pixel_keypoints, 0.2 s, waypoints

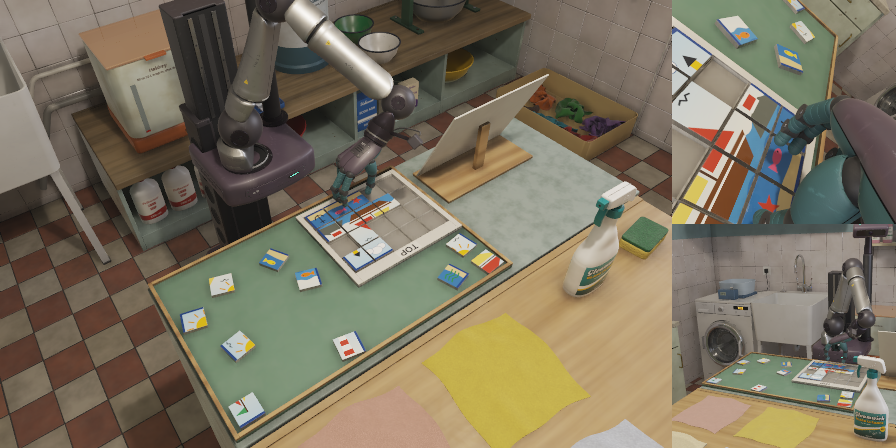R 47 -70 1321, -3 75 66, -83 35 -44, 58, tips 15 10 125, 24 83 126, 6 83 126, -10 40 65, -22 40 59. Base. Camera 950, -5 -71 -70

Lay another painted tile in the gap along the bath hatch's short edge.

R520421456530475458504491462t500500500i500500500m500501500r500500500l500500499 B500500500
